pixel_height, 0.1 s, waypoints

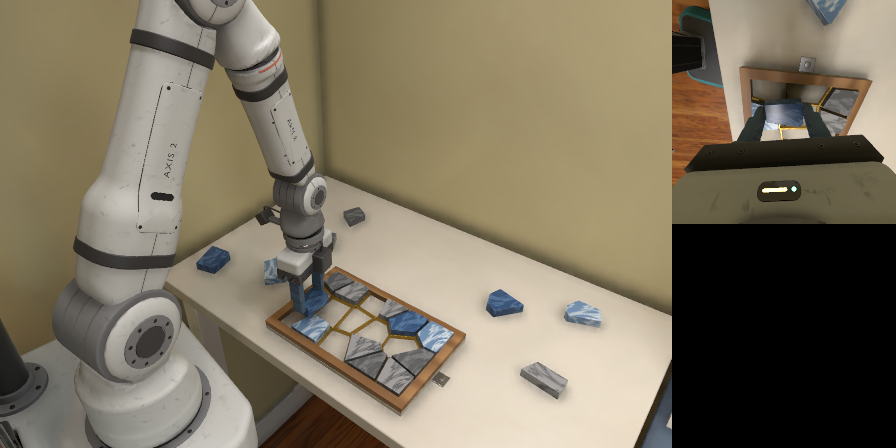R -67 669 732, 1 100 0, 50 0 87, 54. Camera 729, -1 57 82, 100 3 0

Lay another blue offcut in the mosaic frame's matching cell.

R293298056500514501490
